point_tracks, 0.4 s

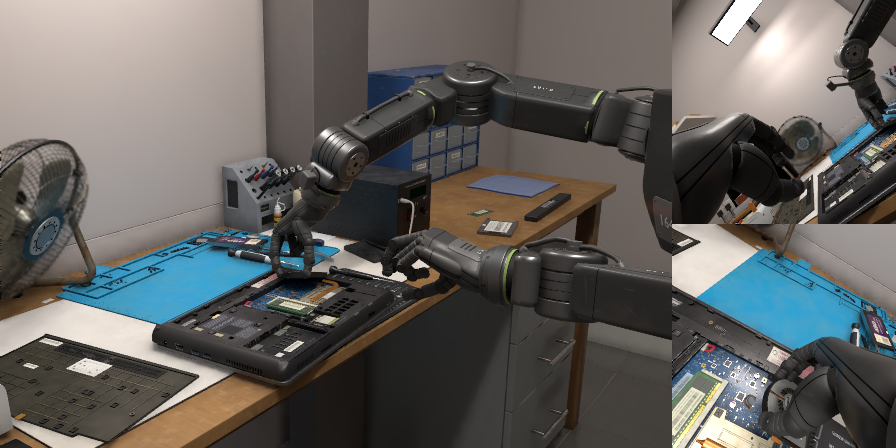R -68 75 1165, 6 99 -8, -80 10 59, 40, tips 14 12 104, 20 62 105, 6 67 105, -9 36 48, -18 35 44. L 78 67 857, -65 50 57, 54 83 -11, 23, tips 13 -22 105, 20 -57 106, 5 -57 105, -8 -34 55, -18 -33 50. Camera 450, 0 -96 -28
0: (288.5, 195.4, 1.175)
1: (307.3, 268.1, 1.147)
2: (278.8, 270.4, 1.183)
3: (0.014, 0.012, 0.104)
4: (0.020, 0.062, 0.105)
5: (0.006, 0.067, 0.105)
6: (-0.009, 0.036, 0.048)
7: (-0.018, 0.035, 0.044)
10: (478.4, 228.8, 0.789)
11: (411.1, 294.4, 0.855)
12: (391.1, 264.1, 0.860)
13: (0.013, -0.022, 0.105)
14: (0.020, -0.057, 0.106)
15: (0.005, -0.057, 0.105)
16: (-0.008, -0.034, 0.055)
17: (-0.018, -0.033, 0.050)

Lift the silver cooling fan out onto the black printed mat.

0: (297.4, 198.2, 1.165)
1: (310.4, 272.7, 1.147)
2: (288.3, 272.8, 1.174)
3: (0.013, 0.022, 0.103)
4: (0.020, 0.061, 0.104)
5: (0.005, 0.058, 0.103)
7: (-0.018, 0.036, 0.043)
10: (478.6, 228.6, 0.789)
11: (411.3, 294.4, 0.855)
12: (391.1, 263.8, 0.860)
15: (0.005, -0.056, 0.105)
16: (-0.008, -0.035, 0.055)
